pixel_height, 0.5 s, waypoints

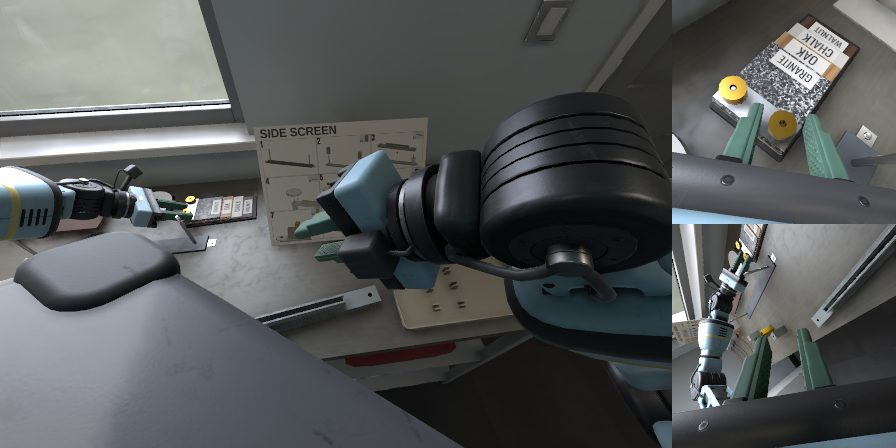R -21 225 172, -66 67 35, 59 74 -32, 26. L -425 504 488, 59 66 47, 61 1 -79, 40. Base. Head 29 49. Camera 553, 0 75 66, 100 0 0

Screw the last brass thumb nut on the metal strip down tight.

R316240328 L184210050478500527500 B500500500
